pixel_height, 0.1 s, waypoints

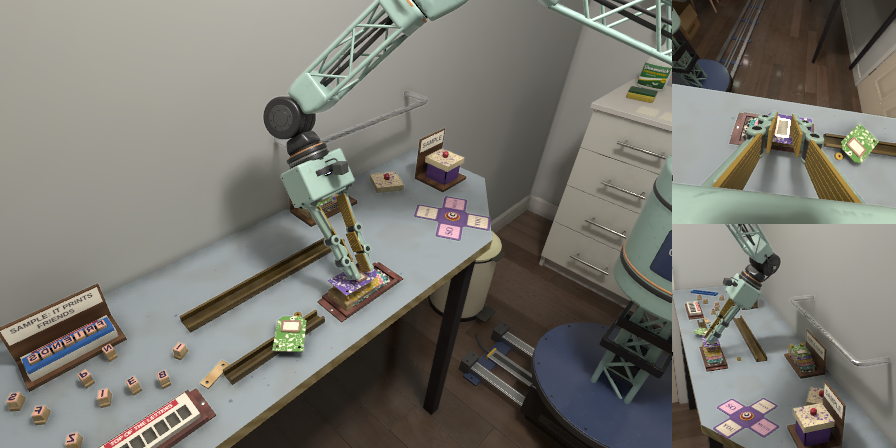R 51 641 727, 42 79 -45, -73 -1 -69, 27. Camera 726, 1 59 81, 100 -1 0

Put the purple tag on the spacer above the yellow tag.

R356267076500498499499
